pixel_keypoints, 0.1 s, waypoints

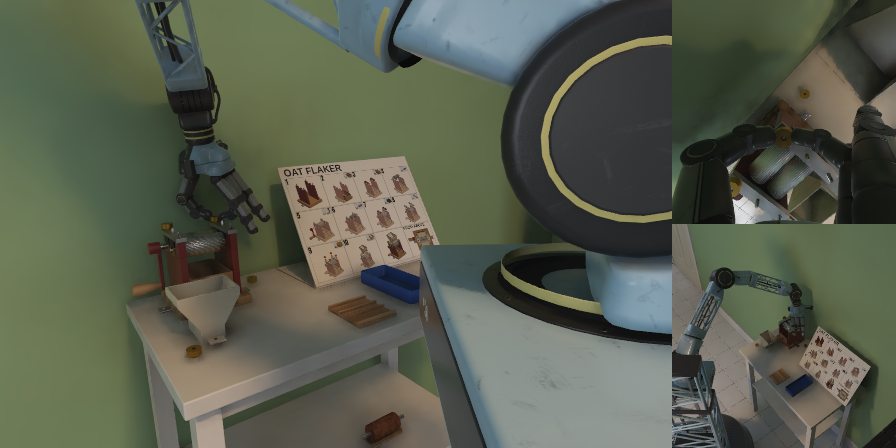R -268 -11 975, 7 91 40, 97 3 -25, 16, tips 0 -21 157, 30 103 173, 0 18 160, -30 99 175. Base. Camera 1155, -4 -98 -22

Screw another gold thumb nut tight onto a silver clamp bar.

R370416500375492498385492503t500499500i500501500m500499500r500500500 B500500500
